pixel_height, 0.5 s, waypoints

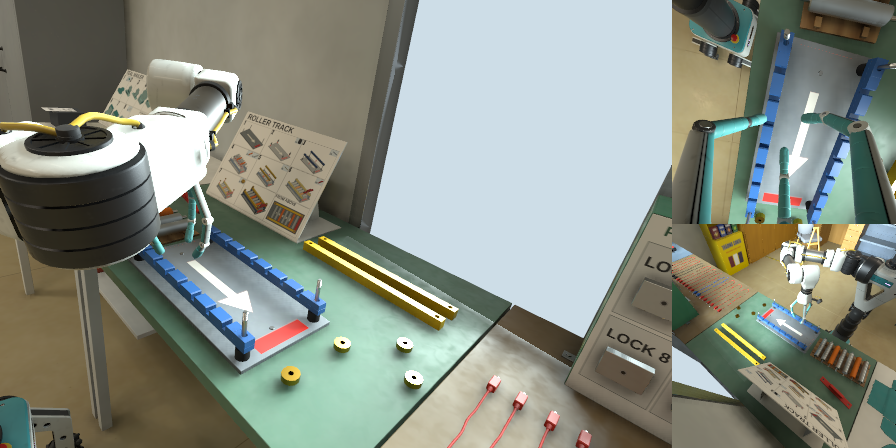R -242 365 654, 2 100 2, 86 -3 51, 60, tips 0 -37 199, 32 18 199, -31 19 199. Base. Camera 453, 6 38 92, 99 -16 0

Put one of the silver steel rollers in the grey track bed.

R170220091500576502501t500500500i501500500m500500500 B500500500
